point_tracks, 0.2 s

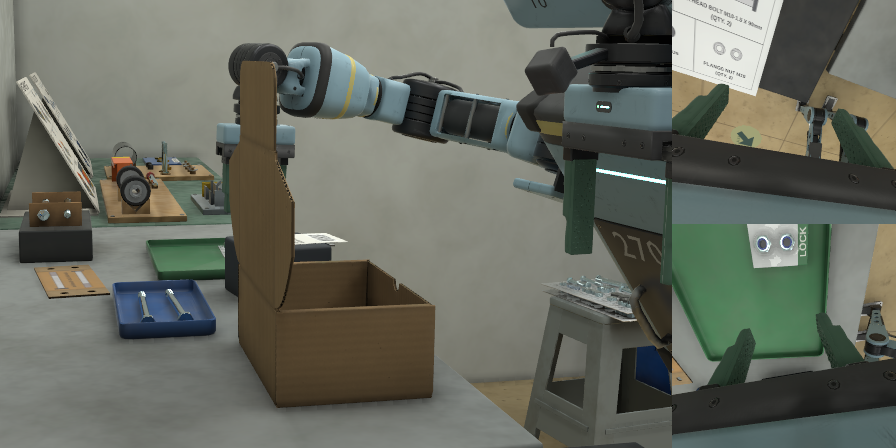R -126 -30 1643, -5 99 14, 93 -1 37, 66. L 213 20 796, -1 99 15, -35 -15 93, 110. Base. Camera 320, 1 -99 -15
0: (255.2, 124.3, 1.626)
1: (225.3, 203.4, 1.627)
2: (279.2, 203.2, 1.659)
10: (632.4, 86.9, 0.778)
11: (574.7, 236.6, 0.856)
12: (680.3, 267.2, 0.736)
base: (0.000, 0.000, 0.000)

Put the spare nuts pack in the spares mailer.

0: (247.1, 128.6, 1.676)
1: (218.7, 205.4, 1.683)
2: (272.6, 205.0, 1.705)
10: (632.2, 86.9, 0.778)
11: (574.6, 236.7, 0.856)
12: (680.2, 267.2, 0.736)
